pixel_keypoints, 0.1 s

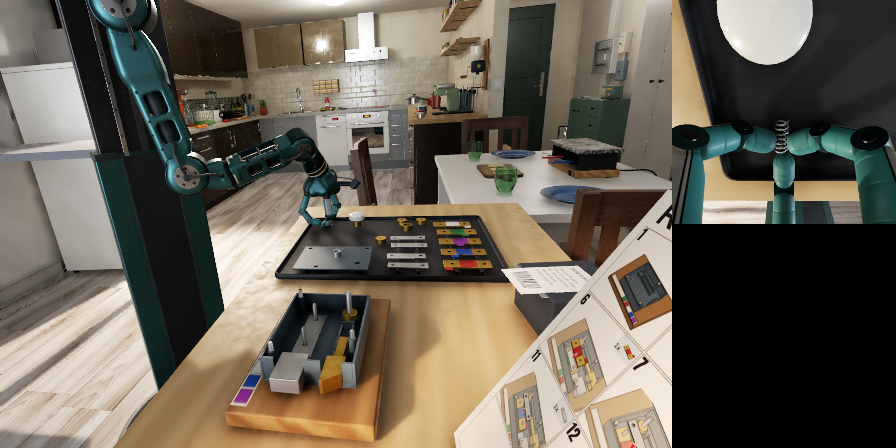R -34 6 1052, 4 94 33, -64 28 -72, 12, tips 0 -17 137, 11 6 137, -12 7 136. Base. Camera 1154, -7 -94 -33

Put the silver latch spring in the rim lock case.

R484437500489499496484503504t500503497i497498498m502499498
